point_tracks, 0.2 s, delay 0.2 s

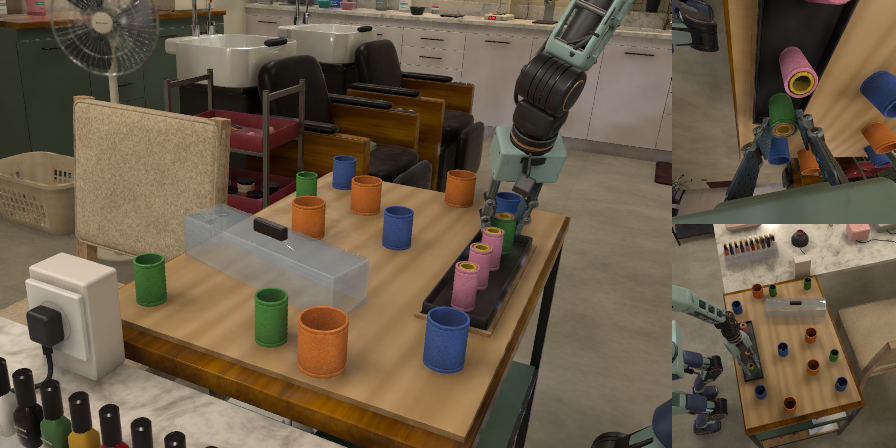R 277 -4 1054, -3 65 76, -100 -3 -1, 39. Base. Camera 443, 4 -93 -37
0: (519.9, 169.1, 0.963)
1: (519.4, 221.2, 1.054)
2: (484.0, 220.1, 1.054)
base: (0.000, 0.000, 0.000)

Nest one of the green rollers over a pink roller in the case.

0: (520.0, 169.2, 0.963)
1: (523.4, 221.4, 1.055)
2: (480.1, 220.0, 1.054)
